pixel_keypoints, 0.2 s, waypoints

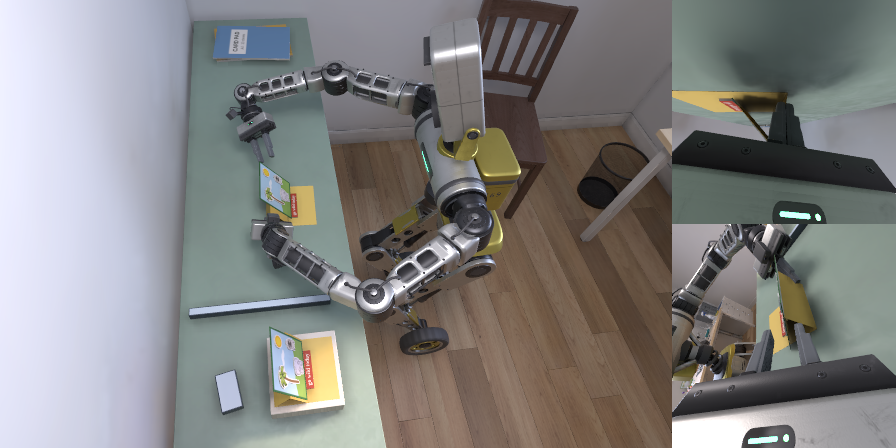R -216 -208 1388, 33 93 -16, -85 36 39, 30. L -200 -7 1333, -25 -27 93, -96 -7 -27, 0. Base. Camera 1142, 6 -55 -83

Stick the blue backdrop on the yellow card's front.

R416342504431386492418398493 L436512500 B500500500
